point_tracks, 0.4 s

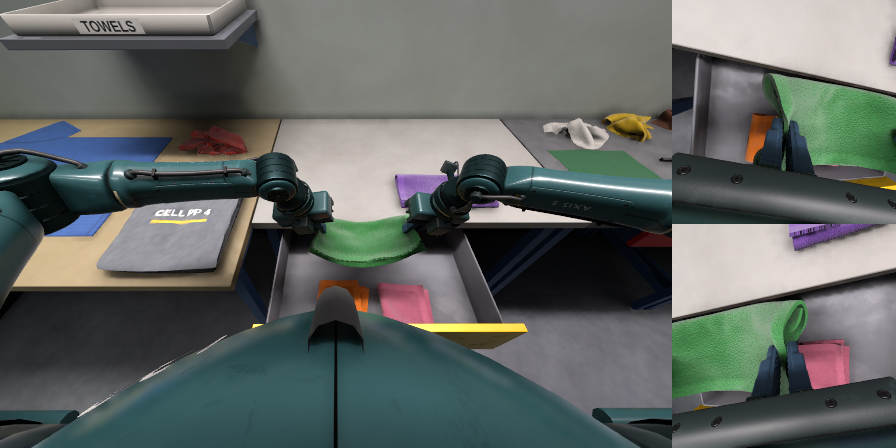R 175 11 562, -25 38 89, 97 10 23, 10. L -39 10 560, 26 39 88, 97 -11 -24, 6. Base. Head 0 50. Camera 1308, 0 -64 -77
0: (443.1, 204.3, 0.455)
1: (403.9, 226.9, 0.559)
2: (415.4, 228.2, 0.566)
10: (297.9, 203.2, 0.454)
11: (323.7, 226.6, 0.557)
12: (313.1, 227.7, 0.563)
base: (0.000, 0.000, 0.000)
head: (-0.001, 0.872)

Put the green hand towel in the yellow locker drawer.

0: (438.2, 223.6, 0.479)
1: (402.3, 241.4, 0.584)
2: (411.6, 242.3, 0.589)
10: (300.4, 222.6, 0.478)
11: (324.3, 241.3, 0.581)
12: (315.0, 242.1, 0.587)
